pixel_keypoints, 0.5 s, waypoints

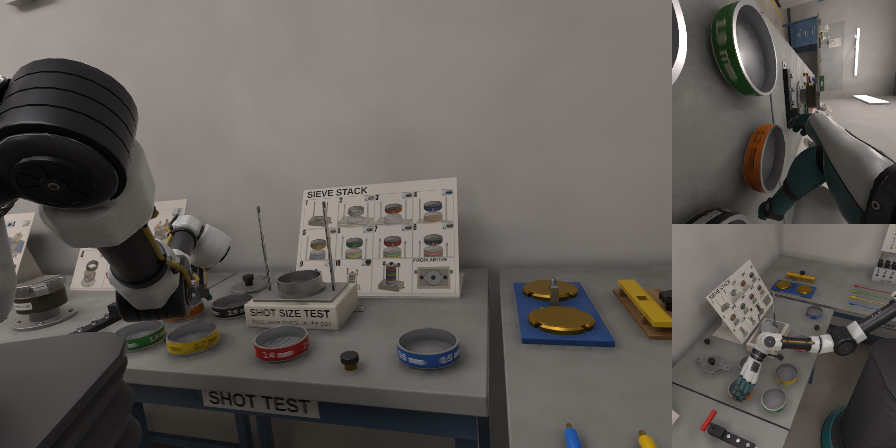R -388 190 1092, -5 63 77, -99 7 -12, 96, tips 15 -20 118, 21 114 120, 4 115 121, -13 115 117, -29 112 97. Base. Camera 367, -11 -98 -17

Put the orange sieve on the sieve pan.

R335586505370621504322626505t500500500m500500500l500500500 B500500500
